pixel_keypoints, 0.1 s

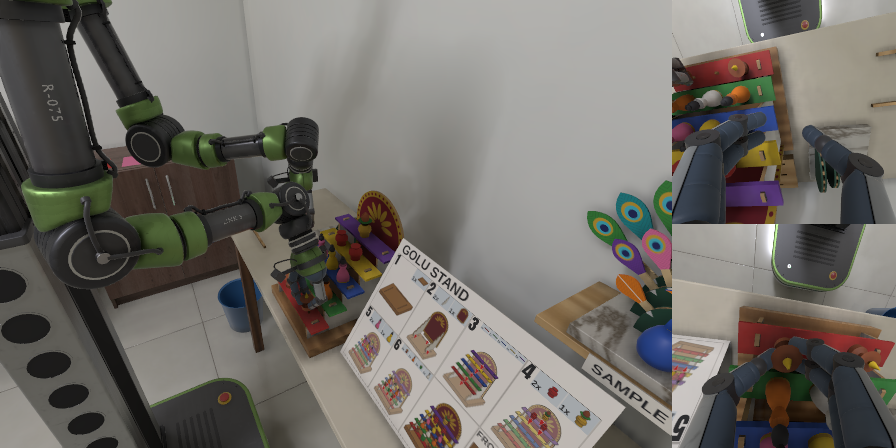R -63 174 808, -5 83 56, -68 -43 59, 9, tips 0 -13 145, 12 14 147, -12 12 147. L -85 -14 941, 3 90 44, -23 -42 88, 40, tips 0 29 146, 12 -27 146, -12 -28 146. Base. Camera 666, -1 -86 -51

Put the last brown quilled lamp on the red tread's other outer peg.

R473554502475617505470610499t500504499i500492497m500496499 L464426500466485496469497504t500500500i500500500m500500500 B500500500
